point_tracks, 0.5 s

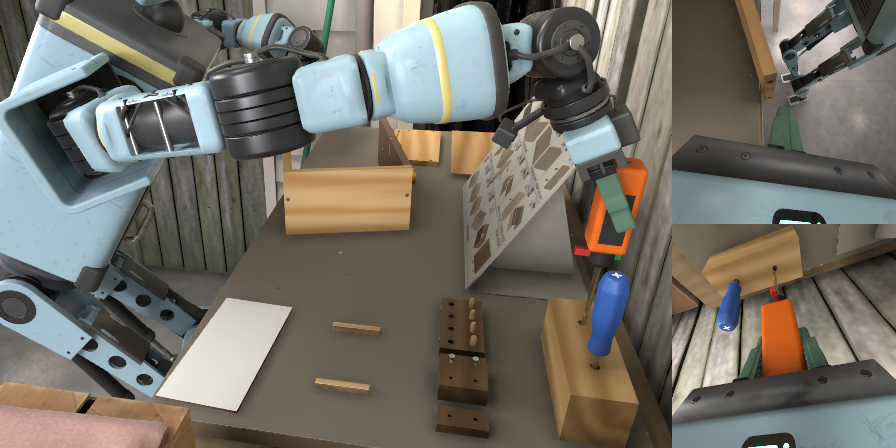R 326 -16 657, 48 82 30, 25 -46 85, 42. L -123 -240 1380, -24 96 -12, -92 -18 36, 0. Base. Camera 551, 0 -89 -46
0: (581.4, 117.5, 0.621)
1: (622.9, 221.2, 0.631)
2: (613.4, 197.9, 0.684)
10: (296.5, 77.5, 1.395)
11: (280.6, 123.2, 1.384)
12: (287.9, 124.2, 1.376)
base: (0.000, 0.000, 0.000)

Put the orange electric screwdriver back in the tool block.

0: (575.9, 141.4, 0.635)
1: (615.8, 240.5, 0.649)
2: (608.5, 219.9, 0.693)
10: (296.4, 77.5, 1.395)
11: (280.5, 123.2, 1.384)
12: (287.8, 124.2, 1.377)
